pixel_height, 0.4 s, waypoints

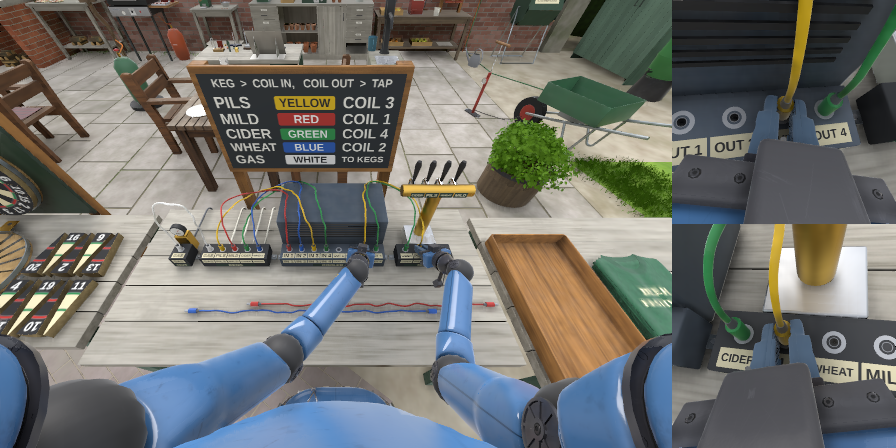R 334 794 530, -21 60 77, 97 1 26, 15. L 109 794 529, 21 60 77, 97 0 -26, 15. Base. Head 0 50. Camera 876, 0 77 64, 100 0 0

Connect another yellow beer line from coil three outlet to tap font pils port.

R420247083500500500514 L363247084500500499514 B500500500 E500500
